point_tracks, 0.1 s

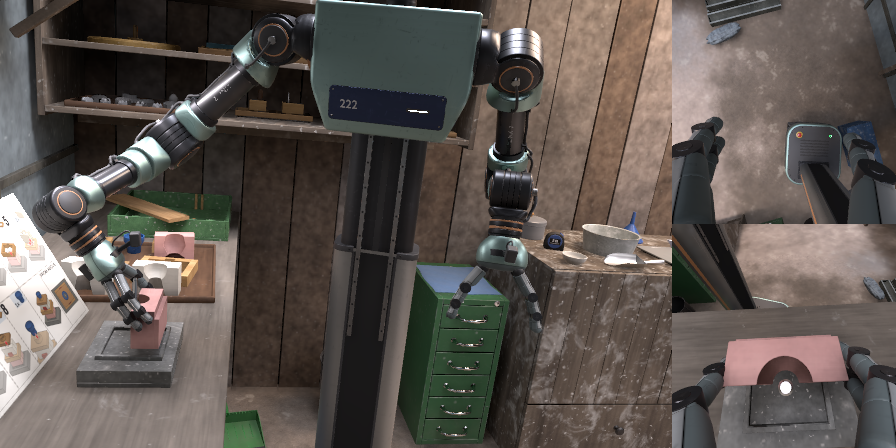R -361 157 1067, 55 78 30, 14 27 -95, 104, tips 0 -61 146, 12 60 147, -12 60 147. L 286 169 1017, -14 99 -4, -98 -14 14, 126, tips 0 75 145, 12 -74 147, -12 -74 147. Base. Camera 1377, 10 -96 -26
0: (102.4, 257.6, 1.031)
1: (150.6, 292.9, 1.126)
2: (139.0, 319.4, 1.008)
3: (0.000, -0.061, 0.146)
4: (0.012, 0.060, 0.147)
5: (-0.012, 0.060, 0.147)
10: (501.5, 250.7, 1.021)
11: (452.2, 310.0, 1.027)
12: (534.3, 322.7, 1.007)
13: (0.000, 0.075, 0.145)
14: (0.012, -0.074, 0.147)
15: (-0.012, -0.074, 0.147)
base: (0.000, 0.000, 0.000)

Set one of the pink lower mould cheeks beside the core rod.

0: (101.9, 258.0, 1.031)
1: (149.6, 294.6, 1.119)
2: (139.3, 318.0, 1.015)
3: (0.000, -0.032, 0.146)
4: (0.012, 0.036, 0.148)
5: (-0.012, 0.036, 0.148)
10: (501.4, 250.6, 1.022)
11: (452.1, 309.8, 1.027)
12: (534.3, 322.6, 1.007)
